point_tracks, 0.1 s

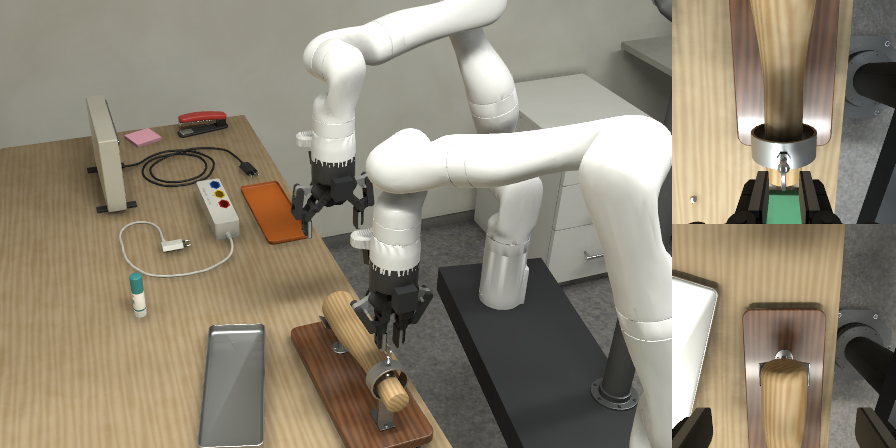R -6 3 1521, -1 84 54, 94 -18 30, 85. L 85 174 1347, -1 85 53, 94 -17 30, 20. Camera 1886, 1 -85 -53
0: (332.3, 165.6, 1.456)
1: (303.8, 230.3, 1.505)
2: (359.3, 219.5, 1.537)
10: (392.8, 270.9, 1.284)
11: (400.6, 330.5, 1.353)
12: (377.4, 335.9, 1.341)

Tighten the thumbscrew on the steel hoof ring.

10: (393.0, 277.5, 1.289)
11: (394.3, 337.5, 1.356)
12: (382.7, 340.2, 1.350)
